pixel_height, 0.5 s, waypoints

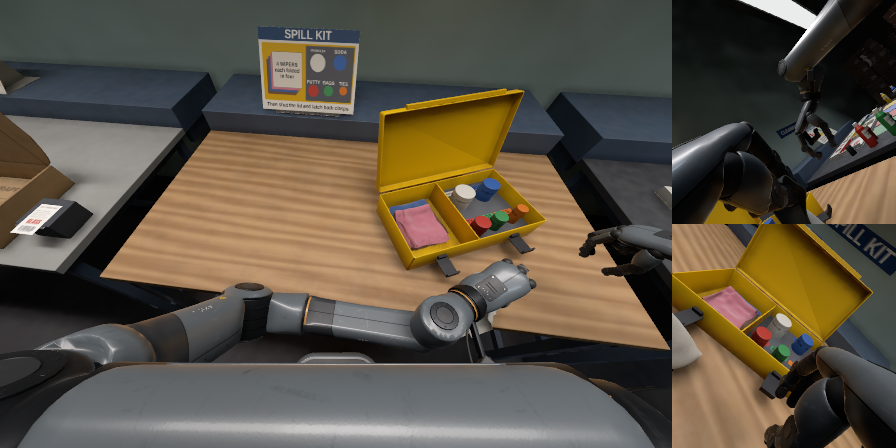R 601 466 224, 0 100 -1, -31 1 95, 31, tips 17 23 124, 26 71 125, 6 71 125, -13 40 67. L 368 453 168, 67 65 36, -57 76 -31, 0, tips 16 -38 125, 24 -51 125, 6 -51 126, -14 -43 56. Base. Head 0 55. Camera 655, 0 82 57, 100 0 0

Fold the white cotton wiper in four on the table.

R599260189500500500499t500500499i500500500m500499499r500500500 L530267251498500503500t503477492i499512495m500512494r500501501 B500500500
